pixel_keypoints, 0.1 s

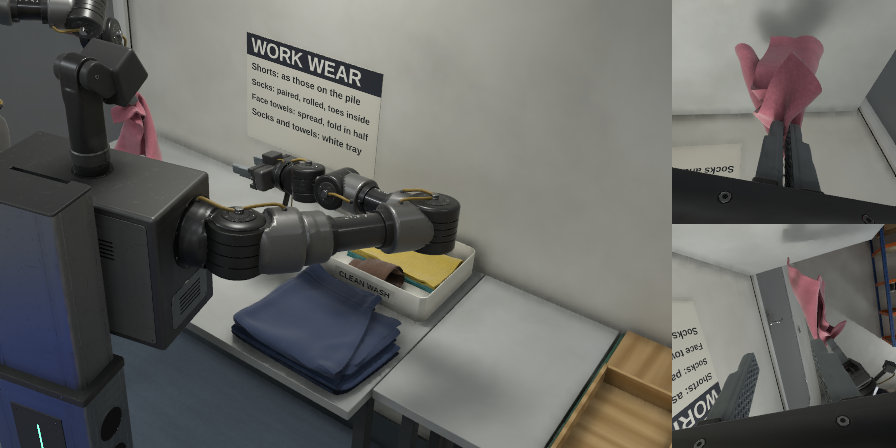R -201 -135 1792, -69 -23 69, -72 34 -61, 51. L -492 -303 1875, 9 52 85, -71 -56 42, 4. Base. Camera 1847, 5 -84 -54

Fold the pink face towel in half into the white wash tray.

R445425500 L293254495306304494310309495 B500500500
